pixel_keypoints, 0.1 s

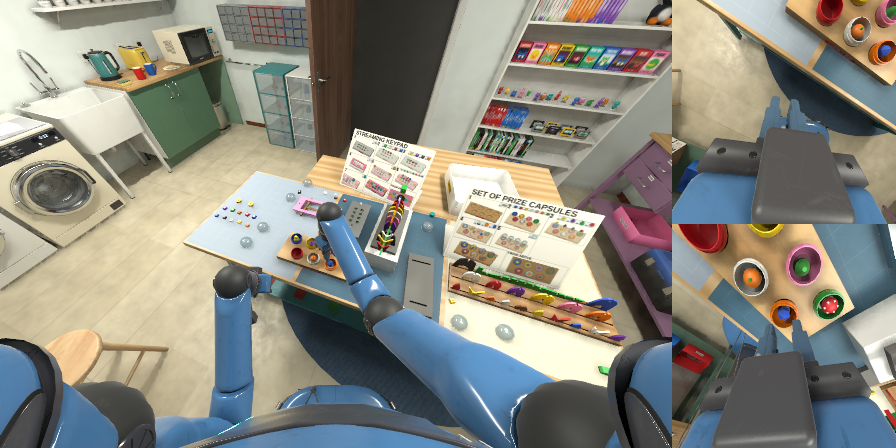R -22 117 842, -1 66 75, 77 -47 42, 25. L -229 195 713, 1 30 95, 100 0 0, 14. Base. Head 0 49. Camera 1630, 0 -66 -75

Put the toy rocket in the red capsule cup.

R493515498489549498498539498 E499500
